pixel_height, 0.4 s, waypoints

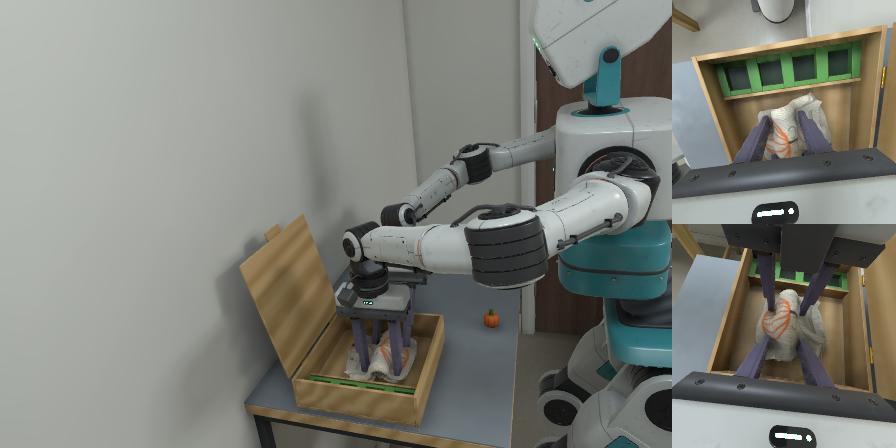R 34 579 854, -20 82 -53, -93 1 36, 52. L 6 582 778, 0 100 0, -93 0 36, 53. Base. Camera 609, -5 34 94, 99 14 0

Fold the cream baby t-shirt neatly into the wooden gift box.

R388340026501501501499 L378366024500500501499 B500500500
